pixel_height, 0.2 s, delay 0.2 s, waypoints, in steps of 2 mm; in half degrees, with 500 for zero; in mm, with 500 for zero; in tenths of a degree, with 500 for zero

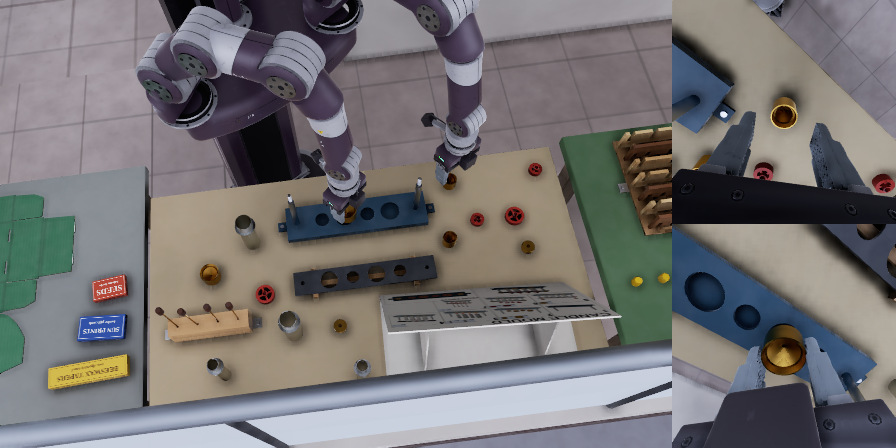R -46 1283 603, -1 100 0, -63 -1 -78, 44. L 207 1289 700, -1 100 0, 80 0 60, 58. Base. Camera 2162, -5 91 40, 100 5 0

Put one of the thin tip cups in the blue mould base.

R343208427501500499490 L449176418500501499500 B500499501
